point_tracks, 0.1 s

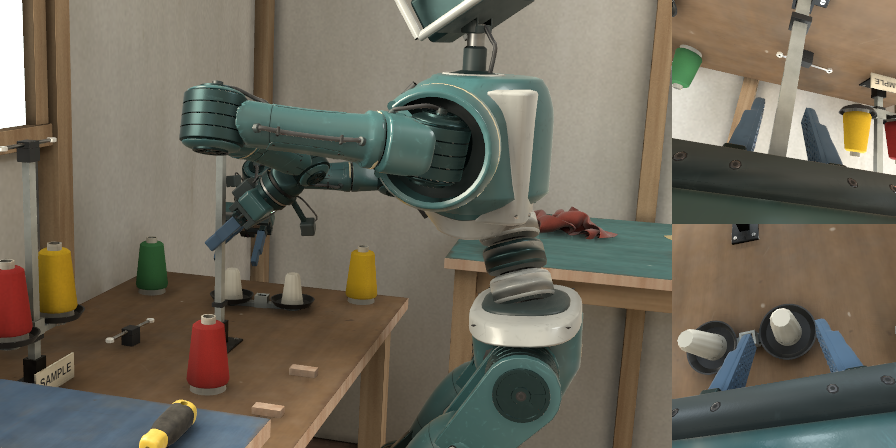R -202 68 1923, -15 83 -54, -98 -7 16, 66. L -198 26 1618, -72 61 33, -27 19 -94, 42. Base. Camera 550, 4 -98 -20
0: (247.3, 207.9, 1.987)
1: (256.1, 258.2, 1.916)
2: (214.9, 254.9, 1.930)
10: (267.9, 194.9, 1.578)
11: (211.5, 242.0, 1.588)
12: (225.6, 234.6, 1.647)
base: (0.000, 0.000, 0.000)

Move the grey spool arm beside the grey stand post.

0: (246.4, 214.6, 1.981)
1: (252.3, 265.0, 1.911)
2: (216.7, 262.1, 1.923)
10: (267.9, 194.7, 1.578)
11: (211.6, 242.0, 1.588)
12: (225.6, 234.5, 1.647)
